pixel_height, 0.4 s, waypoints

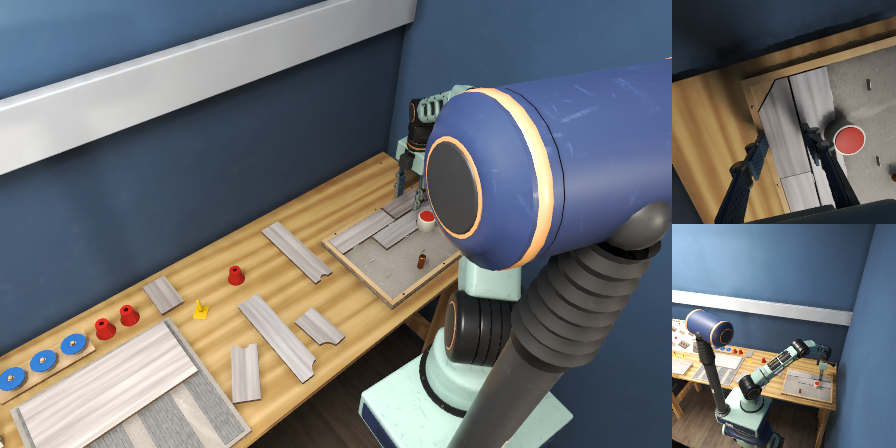R 244 933 1008, 0 100 0, 65 0 -76, 57. Base. Camera 975, 3 72 69, 100 -4 0

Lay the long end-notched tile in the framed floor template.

R407196042500500500515 B500500500
